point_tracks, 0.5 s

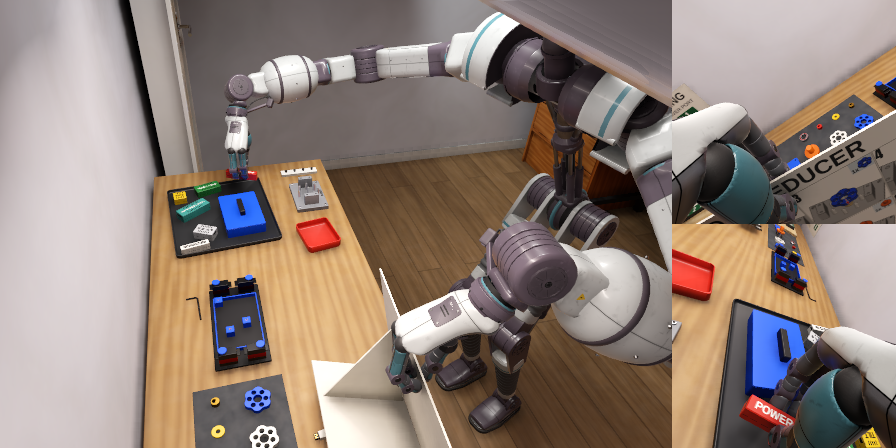R -298 -170 1627, -2 79 61, -11 61 -79, 14, tips 21 40 153, 34 74 155, 9 75 154. L 125 226 774, -3 80 60, 97 -11 20, 0, tips 21 -47 152, 29 -65 154, 5 -67 153. Base. Camera 943, 3 -79 -61
0: (237.8, 136.0, 1.554)
1: (242.9, 166.9, 1.641)
2: (240.2, 172.5, 1.614)
3: (0.021, 0.040, 0.153)
4: (0.034, 0.074, 0.155)
5: (0.009, 0.075, 0.154)
10: (428.4, 317.8, 0.701)
11: (423.4, 370.8, 0.776)
12: (411.0, 373.0, 0.772)
13: (0.021, -0.047, 0.152)
14: (0.029, -0.065, 0.154)
15: (0.005, -0.067, 0.153)
base: (0.000, 0.000, 0.000)

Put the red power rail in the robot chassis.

0: (233.2, 150.7, 1.444)
1: (239.1, 184.4, 1.524)
2: (235.7, 187.9, 1.509)
3: (0.022, 0.050, 0.150)
4: (0.033, 0.068, 0.152)
5: (0.009, 0.070, 0.152)
10: (428.5, 318.0, 0.701)
11: (423.4, 371.0, 0.776)
12: (410.9, 373.2, 0.772)
13: (0.023, -0.056, 0.149)
14: (0.030, -0.059, 0.152)
15: (0.006, -0.064, 0.152)
